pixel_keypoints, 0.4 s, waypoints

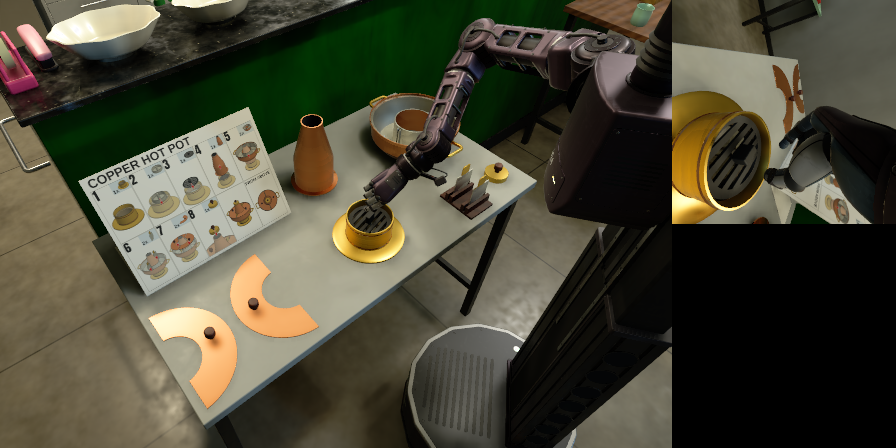R 89 -51 1127, -46 31 83, -58 61 -54, 17, tips 13 18 105, 13 61 106, 6 36 62, -8 34 55, -18 33 49. Base. Camera 1694, 0 -66 -75

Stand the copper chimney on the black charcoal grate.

R563437497540458499530473495t499499500i500501500m500500500r500500500l501499501
